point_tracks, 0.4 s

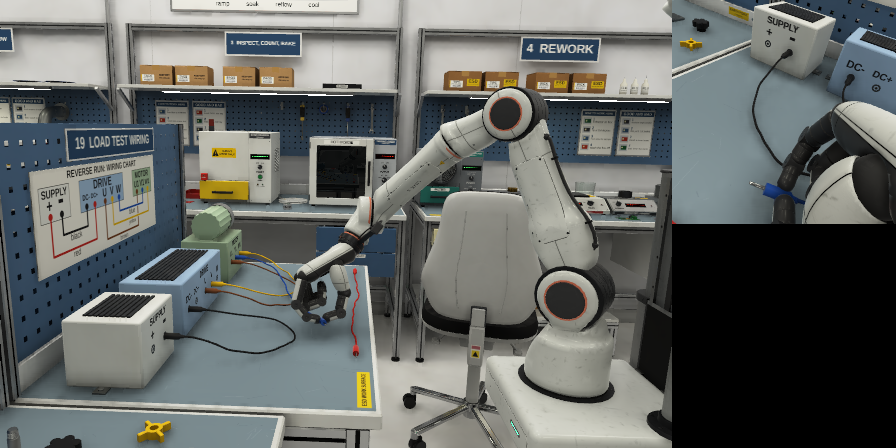R -32 227 1145, 5 98 -19, -98 1 -17, 0, tips 24 54 153, 28 80 155, 9 61 92, -14 58 82, -31 58 75. Base. Camera 467, 2 -98 -19
0: (318.6, 270.6, 1.168)
1: (325.1, 323.6, 1.147)
2: (316.3, 324.0, 1.143)
3: (0.024, 0.054, 0.153)
4: (0.028, 0.080, 0.155)
5: (0.009, 0.061, 0.092)
6: (-0.014, 0.058, 0.082)
7: (-0.031, 0.058, 0.075)
base: (0.000, 0.000, 0.000)

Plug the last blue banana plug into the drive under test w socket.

0: (313.8, 246.0, 1.184)
1: (316.7, 298.1, 1.161)
2: (307.9, 298.0, 1.161)
3: (0.029, 0.071, 0.143)
4: (0.029, 0.064, 0.146)
5: (0.009, 0.063, 0.089)
6: (-0.015, 0.060, 0.079)
7: (-0.030, 0.059, 0.073)
